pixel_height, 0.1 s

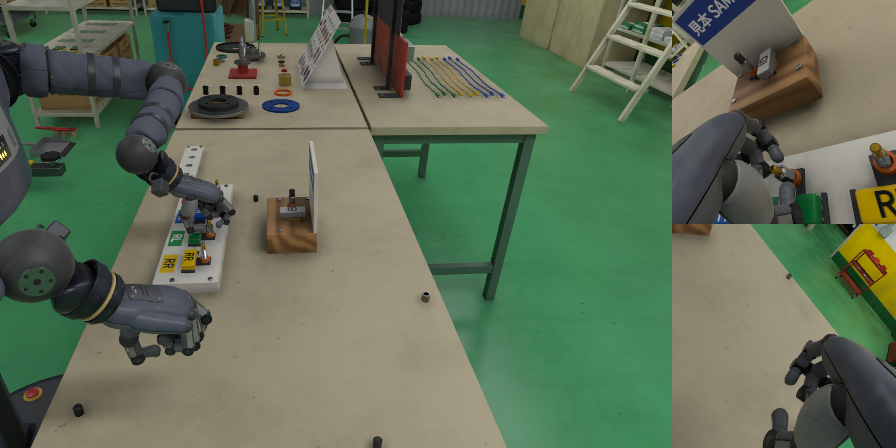R -196 497 473, 6 100 2, 87 -6 48, 15, tips 17 26 106, 17 68 108, 7 44 74, -10 40 66, -21 39 59. L -246 582 901, 5 100 3, -89 6 -45, 11, tips 17 -28 107, 17 -66 108, 7 -43 74, -10 -40 66, -21 -39 59. Base. Camera 621, 2 52 85, 100 -3 0

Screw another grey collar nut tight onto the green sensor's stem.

R173352124500500500499t500499501i500500500m500500500r500500500l500500500 L210230039500500500493t501495500i501505500m500500500r500500500l500500500 B500500500
